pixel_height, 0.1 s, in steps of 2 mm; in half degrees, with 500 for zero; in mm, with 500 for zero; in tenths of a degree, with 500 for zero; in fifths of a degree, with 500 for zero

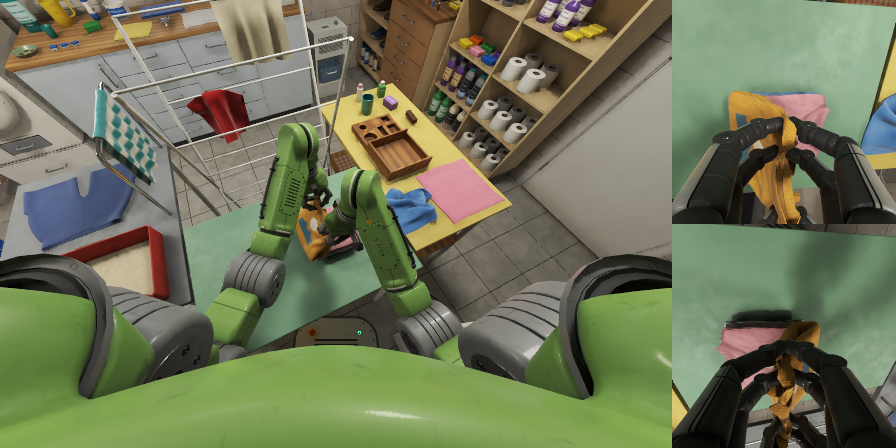R -6 608 280, -23 97 5, -88 -19 -43, 0, tips 18 -4 147, 18 5 147, -18 11 144, -18 -7 144. L -62 608 404, 9 100 4, 91 -10 41, 0, tips 19 9 144, 18 -6 143, -18 -11 144, -18 7 144. Base. Head 0 62. Camera 1599, 0 88 47, 100 0 0

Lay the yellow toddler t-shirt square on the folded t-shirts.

R337235491499500501500t500525483i500463473m500469482r500530481 L319201491499500504500t500479489i500527484m500529483r500471483 B500500500
